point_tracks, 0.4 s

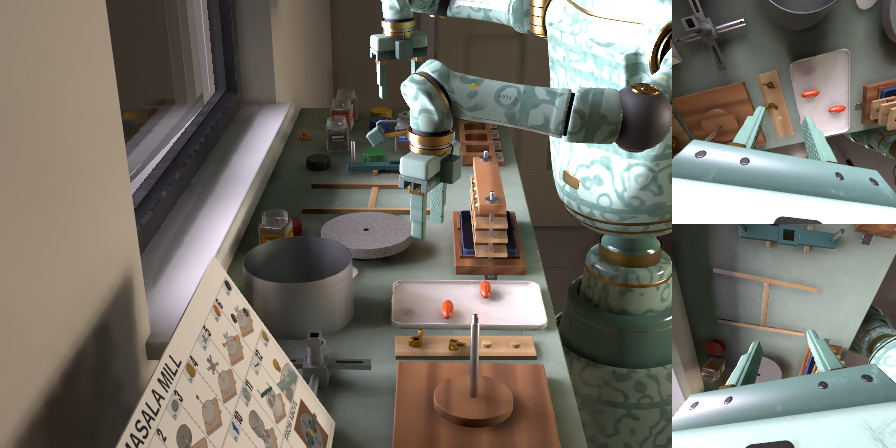R 135 -285 1958, 4 92 39, 96 -14 25, 62. L 142 -3 1411, 1 91 42, 53 -36 77, 52. Base. Camera 774, -4 -92 -40
0: (397.4, 33.5, 1.911)
1: (379.9, 91.8, 1.947)
2: (416.1, 87.6, 1.968)
10: (429.5, 148.2, 1.360)
11: (437.3, 213.0, 1.439)
12: (416.2, 230.0, 1.383)
base: (0.000, 0.000, 0.000)

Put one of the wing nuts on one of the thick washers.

0: (397.5, 33.5, 1.911)
1: (380.1, 91.8, 1.947)
2: (416.3, 87.5, 1.968)
10: (416.4, 210.9, 1.370)
11: (426.8, 272.7, 1.446)
12: (404.2, 291.5, 1.391)
